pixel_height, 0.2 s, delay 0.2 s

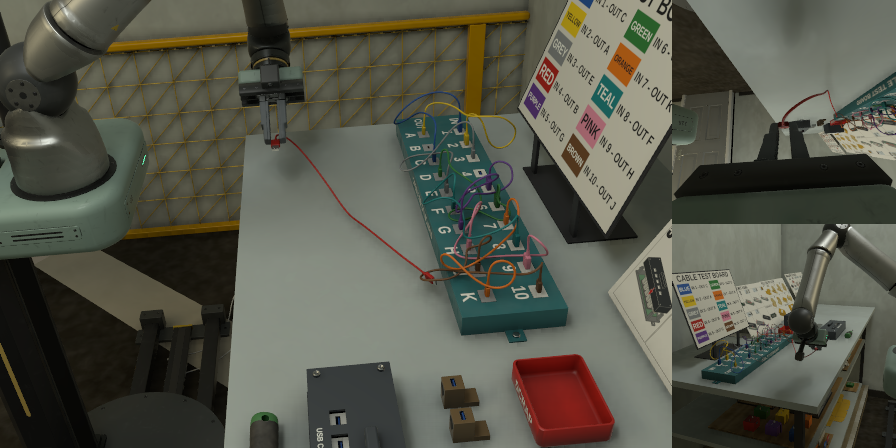R -134 546 1103, 6 58 -81, 100 -1 6, 14. Camera 656, -3 55 83, 100 5 0

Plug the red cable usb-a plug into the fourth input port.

R272121110498483499495
